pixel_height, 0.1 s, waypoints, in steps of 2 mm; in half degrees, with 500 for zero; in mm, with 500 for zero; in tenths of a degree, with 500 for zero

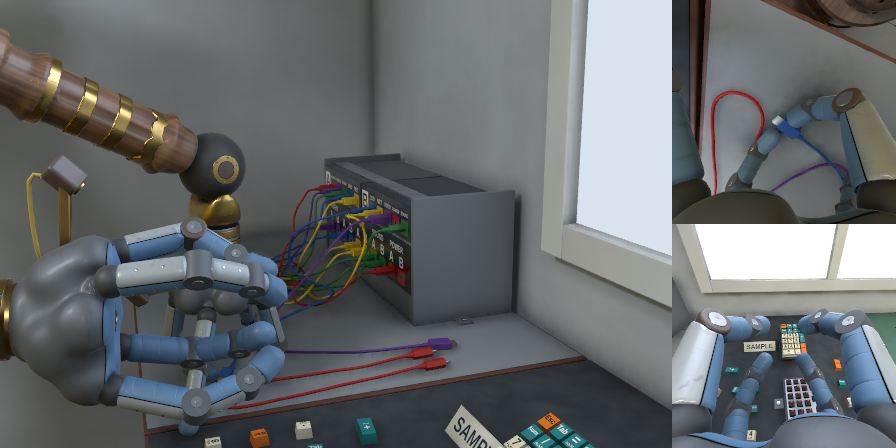R -67 199 531, 97 8 22, 10 70 -71, 55, tips 0 -37 179, 37 0 179, 0 37 179, -37 0 178. L -154 409 853, 0 100 0, -99 0 13, 19, tips 0 19 163, 146 0 158, 0 -20 162, -146 0 157. Base. Camera 1209, -1 23 97, 100 3 0

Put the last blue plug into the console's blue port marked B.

R259313505500500500499t500500500i500500500m500500500r500500500 L225381399500500500489t500493500i500500500m500505500r500500500 B501500500
